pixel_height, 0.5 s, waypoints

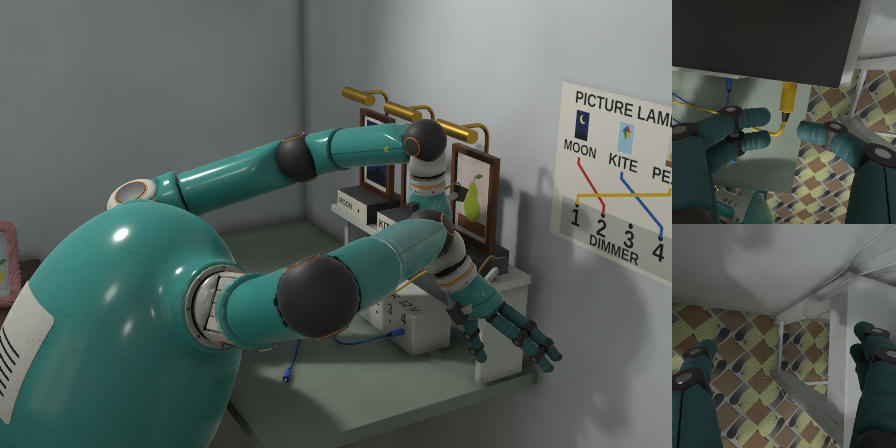R 260 628 1145, 56 83 -2, 53 -38 -76, 126, tips 0 -75 146, 12 74 147, -12 74 147. L 170 593 1407, 11 99 8, 54 1 -84, 22, tips 0 20 129, 12 -19 130, -12 -19 130. Base. Camera 822, 0 34 94, 100 0 0

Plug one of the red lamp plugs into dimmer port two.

R511355193t500500500 L392257243489480484500t500500500i500499500m500499500 B500500500
